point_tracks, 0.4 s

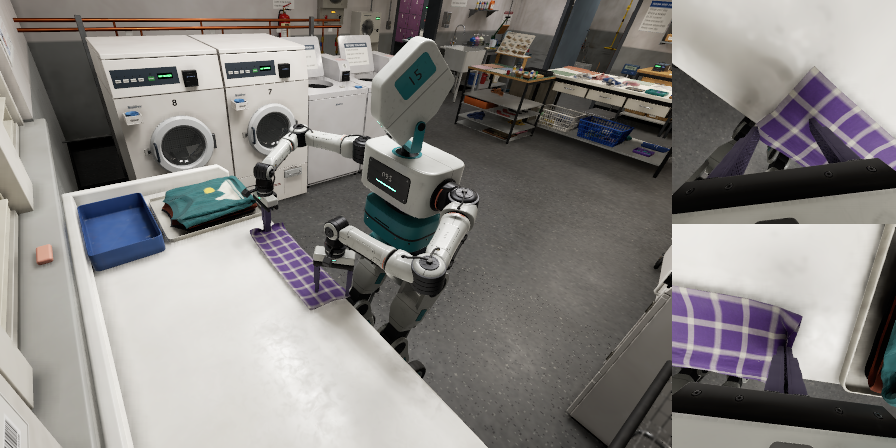R -287 17 1468, -5 83 56, -59 -47 65, 2. L -13 224 1198, -6 82 57, -99 -12 8, 92. Base. Camera 1731, 6 -82 -57
0: (264.6, 202.2, 1.401)
1: (267.4, 228.3, 1.461)
2: (265.0, 225.8, 1.475)
10: (333.1, 262.1, 1.130)
11: (315.0, 286.5, 1.202)
12: (347.5, 291.1, 1.194)
base: (0.000, 0.000, 0.000)

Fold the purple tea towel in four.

0: (265.1, 202.8, 1.400)
1: (268.1, 229.1, 1.459)
2: (265.4, 226.2, 1.475)
10: (333.0, 262.5, 1.131)
11: (314.8, 286.9, 1.203)
12: (347.3, 291.4, 1.195)
